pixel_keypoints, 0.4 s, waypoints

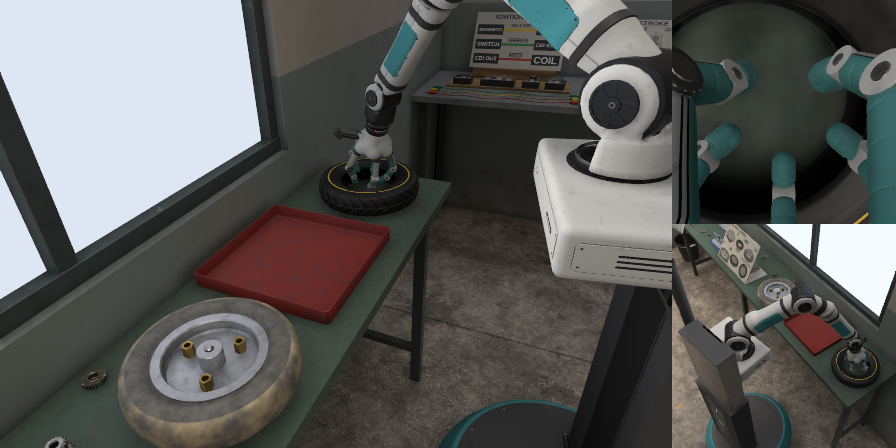R 89 -135 1308, -11 71 70, 89 -24 38, 61, tips 0 -39 146, 37 -12 146, 23 31 146, -23 31 146, -37 -12 146. Base. Camera 611, -6 -86 -51

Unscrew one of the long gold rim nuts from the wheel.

R535374525516431524541422524t500500500i500500500m500500500r500500500l500500500 B500500500
